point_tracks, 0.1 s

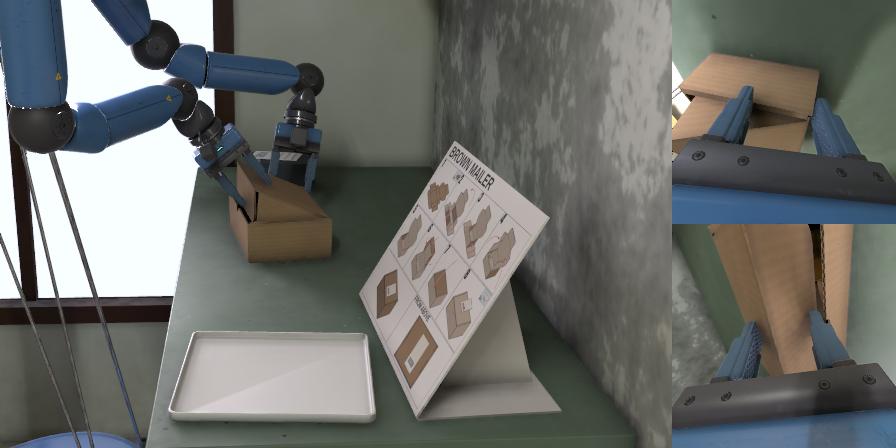R -158 -68 1805, 58 72 39, -78 63 -1, 53. L -96 -80 1962, -15 98 -10, 98 17 14, 65. Base. Camera 593, 2 -95 -30
0: (212.1, 140.2, 1.758)
1: (266.8, 175.3, 1.805)
2: (236.9, 199.6, 1.804)
10: (297.7, 127.9, 1.974)
11: (308.8, 187.7, 1.968)
12: (268.5, 180.7, 1.956)
base: (0.000, 0.000, 0.000)

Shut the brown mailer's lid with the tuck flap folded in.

0: (213.7, 139.0, 1.758)
1: (266.4, 176.7, 1.805)
2: (236.0, 199.3, 1.803)
10: (296.6, 130.4, 1.974)
11: (308.0, 190.2, 1.969)
12: (267.6, 183.5, 1.957)
